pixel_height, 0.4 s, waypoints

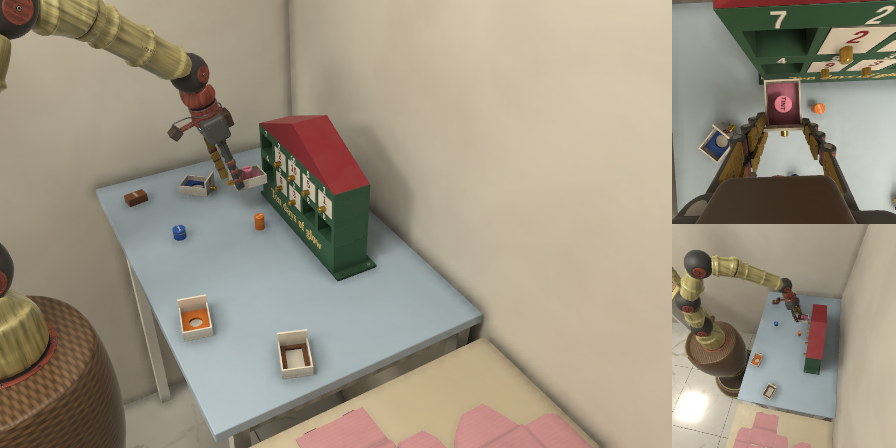R -236 766 1254, 23 97 13, 51 0 -86, 55. Base. Camera 881, 1 59 81, 100 -1 0

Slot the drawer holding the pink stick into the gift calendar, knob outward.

R242172115501500501497 B500500500
